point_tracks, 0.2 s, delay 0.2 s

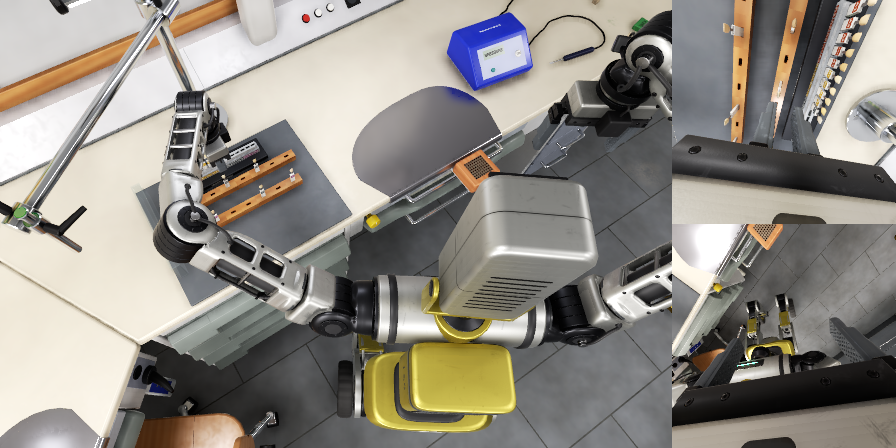R 399 -136 722, 0 40 92, 100 3 -1, 110. L -284 -149 1053, 0 40 92, -53 -78 34, 20. Base. Camera 1033, 0 -40 -92
0: (617.1, 92.5, 0.613)
1: (535.0, 140.2, 0.723)
2: (613.5, 142.5, 0.721)
10: (204.8, 132.4, 0.943)
11: (214.7, 155.6, 1.059)
12: (221.9, 167.6, 1.046)
base: (0.000, 0.000, 0.000)

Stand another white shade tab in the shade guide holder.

0: (616.9, 92.3, 0.613)
1: (534.9, 140.0, 0.724)
2: (613.4, 142.3, 0.722)
10: (207.9, 140.0, 0.958)
11: (217.5, 162.4, 1.075)
12: (224.5, 174.2, 1.061)
